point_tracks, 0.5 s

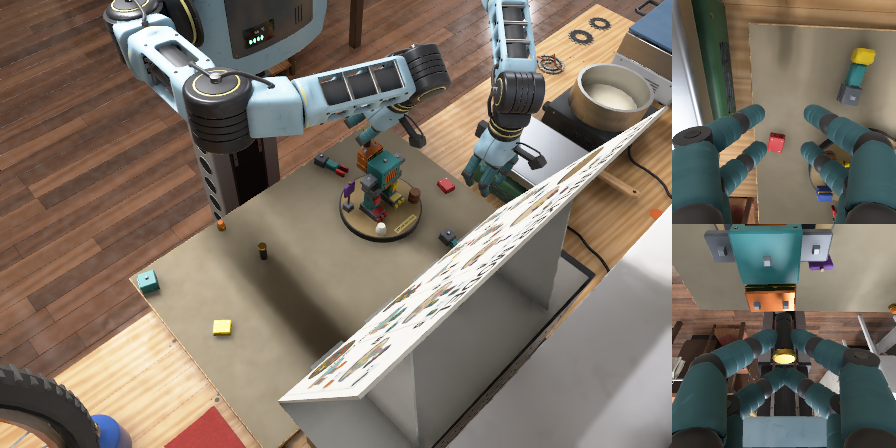R 51 -180 1005, -37 21 91, -72 56 -42, 8, tips 19 -12 129, 19 12 130, -19 5 128, -19 -4 127. L 296 -88 1067, -2 58 81, -72 56 -42, 31, tips 19 24 131, 19 -24 131, -19 -23 131, -19 23 131. Base. Camera 1796, 2 -58 -81
0: (391.9, 100.1, 0.896)
1: (367.3, 123.1, 1.011)
2: (357.0, 130.3, 0.999)
3: (0.019, -0.012, 0.129)
4: (0.019, 0.012, 0.130)
5: (-0.019, 0.005, 0.128)
6: (-0.019, -0.004, 0.127)
10: (500.9, 135.3, 0.969)
11: (476.5, 185.2, 1.056)
12: (492.0, 171.7, 1.077)
13: (0.019, 0.024, 0.131)
14: (0.019, -0.024, 0.131)
15: (-0.019, -0.023, 0.131)
16: (-0.019, 0.023, 0.131)
base: (0.000, 0.000, 0.000)

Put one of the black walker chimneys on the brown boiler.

0: (391.0, 100.7, 0.896)
1: (365.1, 124.6, 1.009)
2: (357.7, 129.8, 1.001)
3: (0.019, 0.011, 0.117)
4: (0.019, -0.024, 0.106)
5: (-0.019, -0.022, 0.108)
6: (-0.019, 0.023, 0.107)
10: (500.8, 135.3, 0.969)
11: (476.5, 185.3, 1.056)
12: (491.9, 171.8, 1.077)
14: (0.019, -0.023, 0.131)
